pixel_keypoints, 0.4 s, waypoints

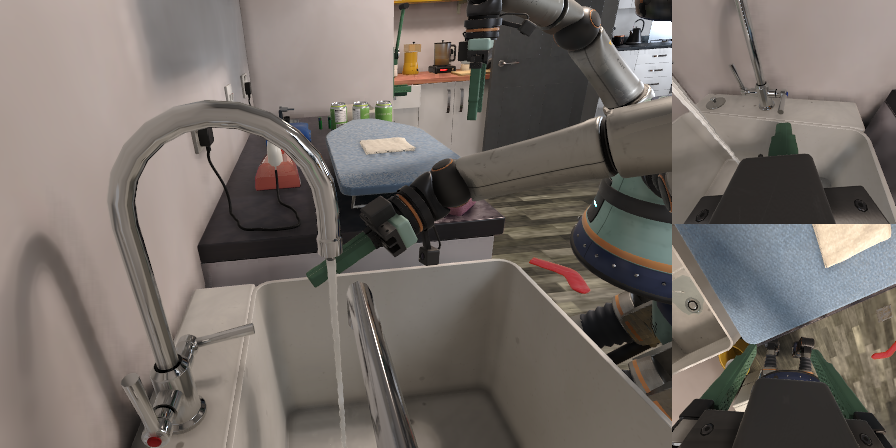R 293 -240 843, 6 90 43, 41 -41 81, 80. L -25 71 544, -82 56 -9, -35 -38 86, 0. Camera 1262, -6 -90 -43

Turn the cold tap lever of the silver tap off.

R643237500 L549506503474573502480585495
